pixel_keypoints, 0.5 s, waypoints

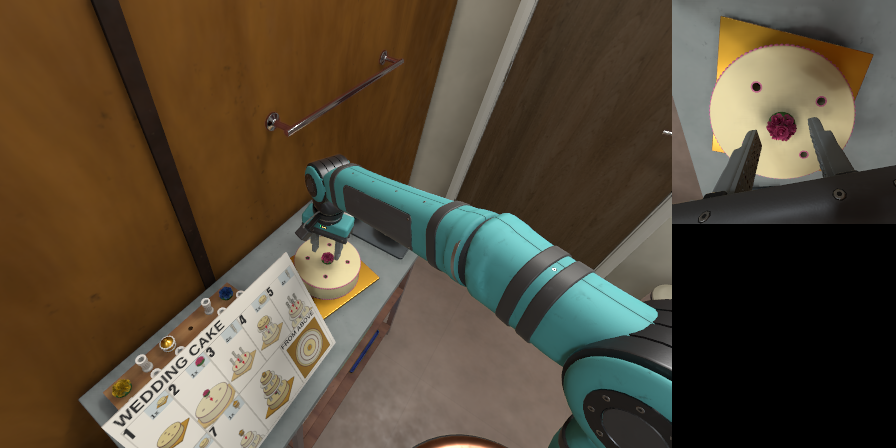R -24 65 849, -5 70 72, -91 -32 25, 49. Camera 763, 6 -69 -72

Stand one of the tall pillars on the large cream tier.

R421483457430559420406551408
